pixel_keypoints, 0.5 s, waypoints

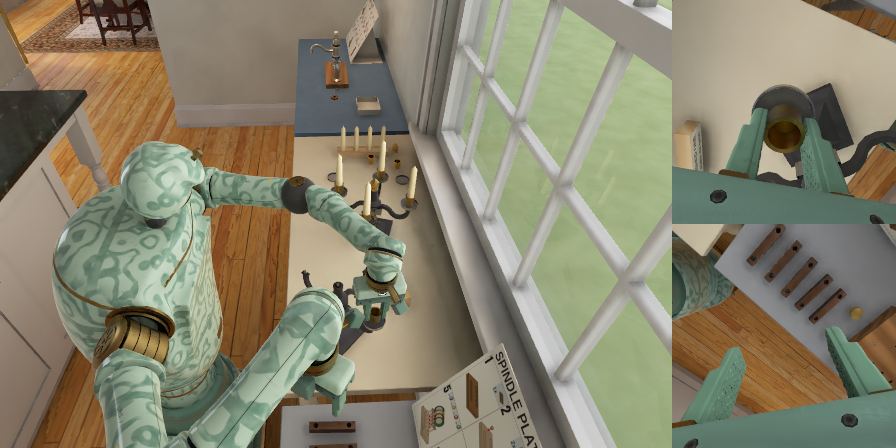R -32 282 706, -1 74 68, 86 35 -37, 69. L 93 213 1021, -3 72 69, -98 10 -15, 29. Base. Camera 1023, 0 -74 -68

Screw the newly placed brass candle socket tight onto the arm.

R478696500 L543584499535628509541636490 B500500500
